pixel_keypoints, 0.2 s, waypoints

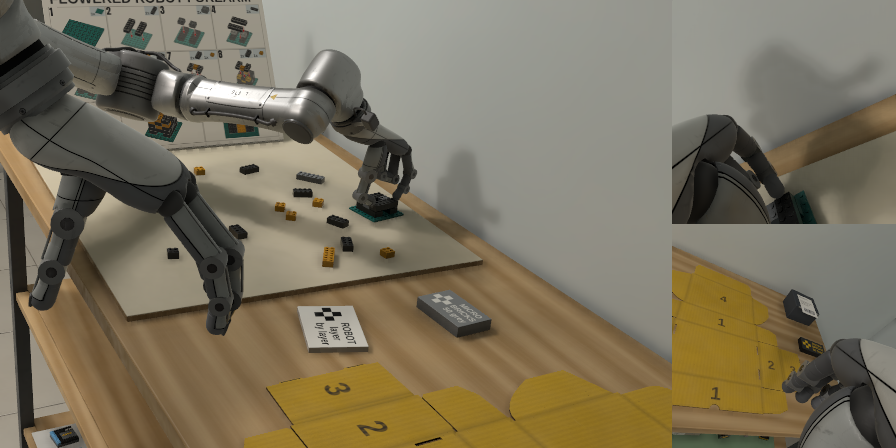R -142 49 672, -8 92 39, 100 8 2, 104, tips 9 -10 133, 25 112 135, 7 113 135, -11 113 131. L 79 -37 1550, -2 94 34, -76 21 -62, 26, tips 15 -20 122, 17 -76 124, 7 -48 68, -11 -46 60. Base. Camera 598, 8 -92 -39

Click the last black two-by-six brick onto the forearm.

R298359500 L551358501541469504555463498t502484496i503515495m500500501r500501501 B500500500
